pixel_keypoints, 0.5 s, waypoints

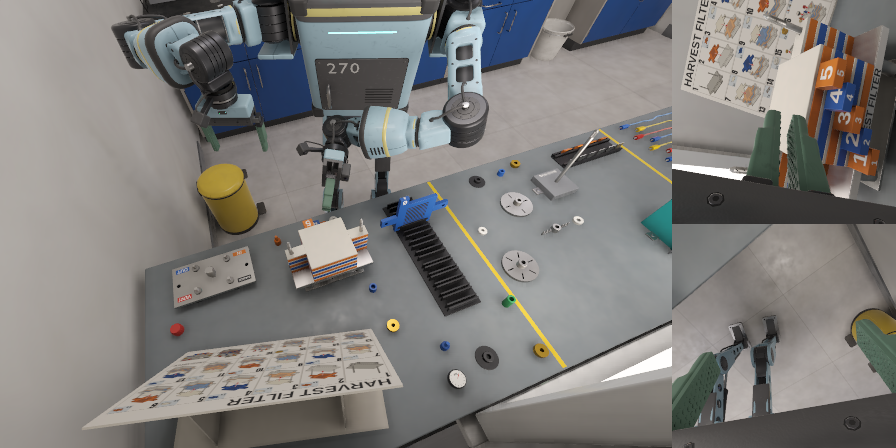R -232 -191 739, 4 57 82, -100 -2 6, 110. L -22 -47 740, -13 93 -34, -7 33 94, 8. Base. Camera 726, -4 -57 -82

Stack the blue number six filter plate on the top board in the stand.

R387314500 L531361375515437455519438443 B500500500
